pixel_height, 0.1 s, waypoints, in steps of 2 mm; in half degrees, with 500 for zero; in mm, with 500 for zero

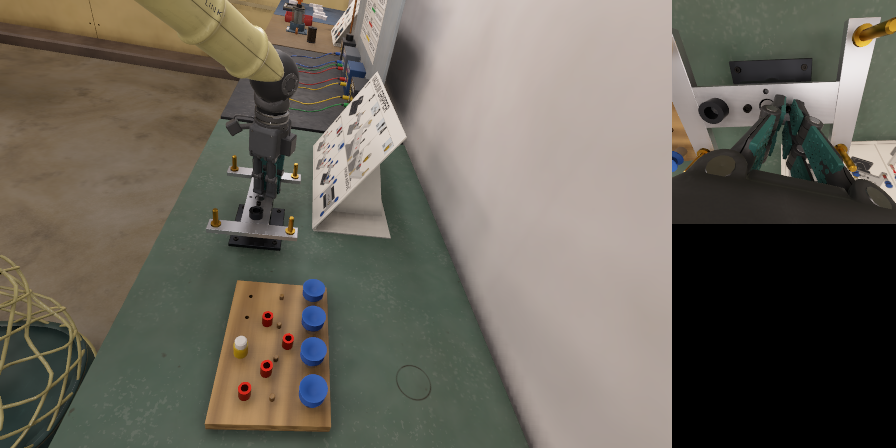R -74 436 640, 0 100 0, 28 0 96, 8. Camera 1390, 11 62 77, 99 -17 0

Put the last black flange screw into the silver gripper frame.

R264186477499561500492
